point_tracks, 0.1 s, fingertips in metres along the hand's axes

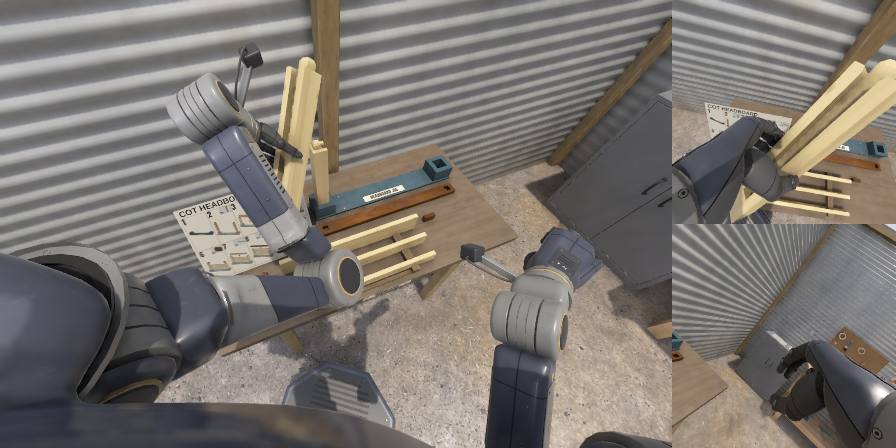R 384 55 502, 43 15 89, 62 -77 -17, 31, tips 15 24 124, 24 70 125, 7 70 126, -10 40 66, -22 39 59. L -101 -154 570, 65 20 74, 66 33 -67, 44, tips 14 -17 124, 23 -77 125, 4 -76 125, -14 -75 122, -28 -72 109. Base. Camera 1660, 0 -55 -83
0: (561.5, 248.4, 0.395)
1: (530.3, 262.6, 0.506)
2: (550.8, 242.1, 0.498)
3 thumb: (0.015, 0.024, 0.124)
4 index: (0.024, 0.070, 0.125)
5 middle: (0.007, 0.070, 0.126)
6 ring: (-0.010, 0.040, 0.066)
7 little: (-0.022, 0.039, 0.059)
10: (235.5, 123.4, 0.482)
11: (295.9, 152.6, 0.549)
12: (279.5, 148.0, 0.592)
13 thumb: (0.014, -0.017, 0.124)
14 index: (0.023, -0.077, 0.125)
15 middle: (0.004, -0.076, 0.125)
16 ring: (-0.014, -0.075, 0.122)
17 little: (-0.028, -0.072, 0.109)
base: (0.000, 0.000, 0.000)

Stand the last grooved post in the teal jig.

0: (561.3, 248.6, 0.394)
1: (530.2, 262.7, 0.506)
2: (550.7, 242.1, 0.497)
3 thumb: (0.015, 0.024, 0.125)
4 index: (0.024, 0.070, 0.126)
7 little: (-0.021, 0.039, 0.059)
10: (234.7, 123.2, 0.481)
11: (293.3, 151.8, 0.553)
12: (280.8, 148.3, 0.586)
13 thumb: (0.019, -0.069, 0.100)
14 index: (0.021, -0.046, 0.115)
15 middle: (0.004, -0.056, 0.117)
16 ring: (-0.013, -0.065, 0.120)
17 little: (-0.027, -0.070, 0.109)
base: (0.029, -0.037, 0.097)
